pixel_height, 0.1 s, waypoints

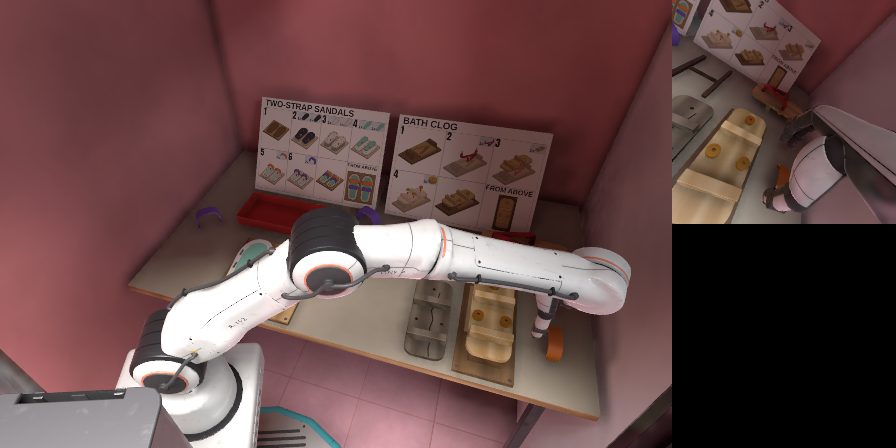R 410 783 547, -1 100 0, 44 1 90, 89, tips 21 11 177, 34 122 178, 9 122 178, -14 57 94, -30 55 84. Base. Camera 902, -3 68 73, 100 4 0

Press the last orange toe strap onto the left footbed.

R561325087500492499499t500499500i500500500m500500500r500500500l500500500 B500500500
